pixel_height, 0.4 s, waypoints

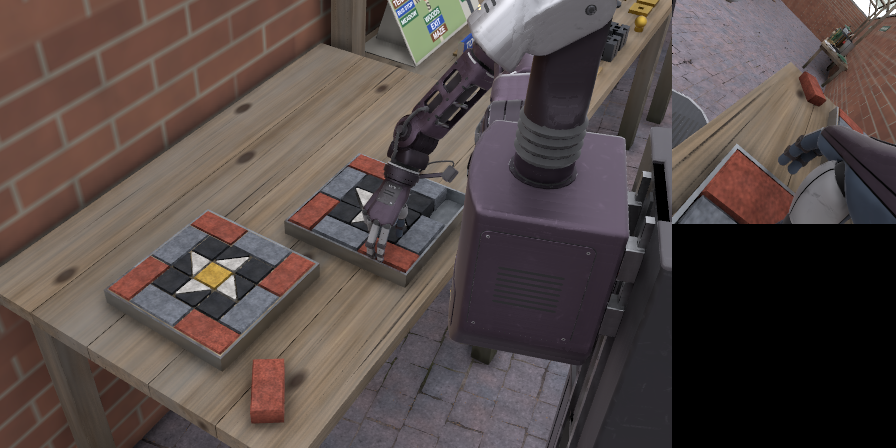R 95 944 1043, 0 100 0, -57 0 -82, 62, tips 13 2 105, 20 77 106, 5 76 106, -9 34 49, -18 34 45. Base. Camera 1002, 0 65 76, 100 0 0

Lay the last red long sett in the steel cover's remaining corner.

R379241076500528500502t500499500i500501500m500501500r500499506l501499504
